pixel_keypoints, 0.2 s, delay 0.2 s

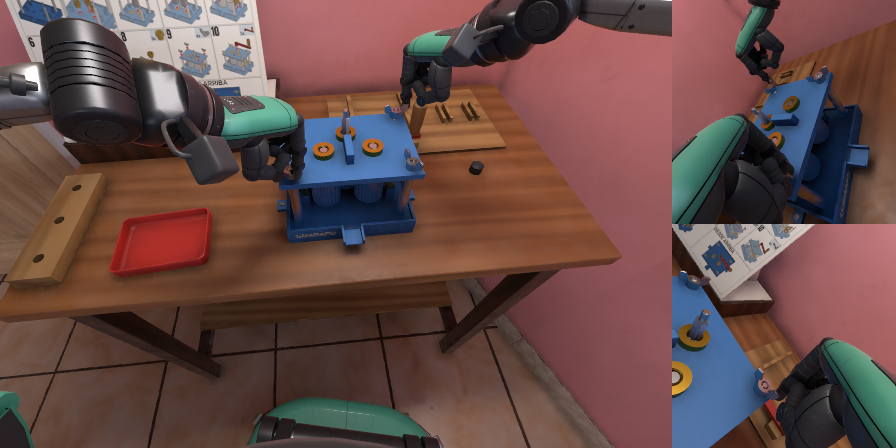R 123 -197 487, -9 46 88, -58 -75 33, 0, tips 21 44 80, 16 54 126, 6 43 75, -10 40 66, -22 39 59. L -61 -67 400, 14 48 87, -68 68 -26, 0, tips 21 -44 80, 16 -55 126, 6 -43 75, -10 -40 66, -22 -39 60. Base. Head 6 46. Camera 1266, -2 -58 -81

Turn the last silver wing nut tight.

R596217472571337477563325478t500500500i501493497m500501500r500500500l500500500 L403306514434426510444412510t500500500i501506498m500499501r500500500l500500500 B500500500
